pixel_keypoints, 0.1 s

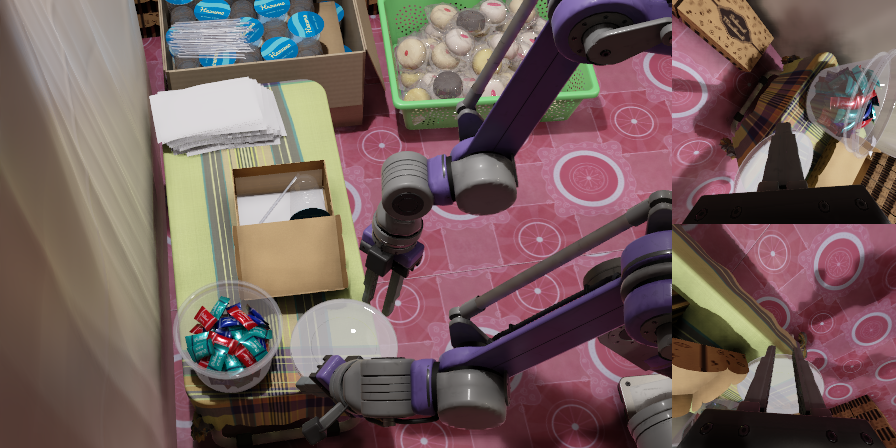R 63 114 1595, -13 69 71, 80 50 -34, 24. L -41 226 1513, -44 12 89, -67 -70 -24, 0. Camera 1619, 1 -57 -82

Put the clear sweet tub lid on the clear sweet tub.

R559532486534604486556625487 L515741485471734486480748486
